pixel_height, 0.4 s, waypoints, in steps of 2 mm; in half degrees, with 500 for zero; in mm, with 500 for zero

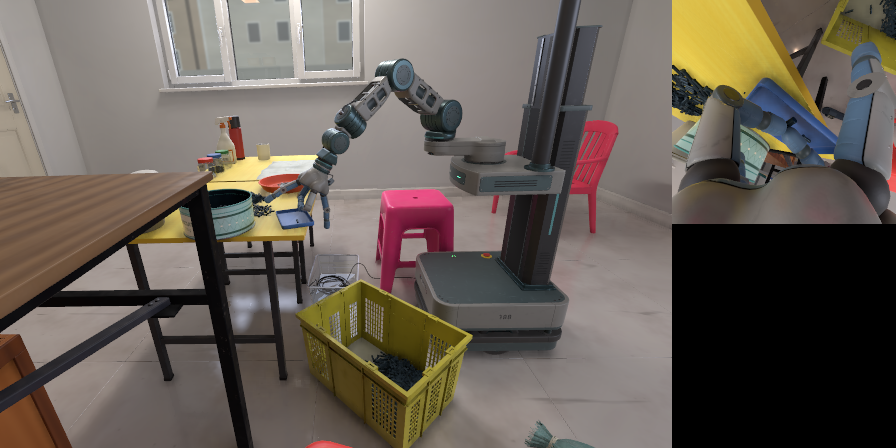R -137 365 1037, -50 86 -14, 25 -1 -97, 0, tips 0 -9 128, 108 0 150, 0 10 127, -107 0 151. Camera 997, -1 36 93, 100 3 0

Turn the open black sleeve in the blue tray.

R299216308507514472499t500502498i492500504m500497497r507500504
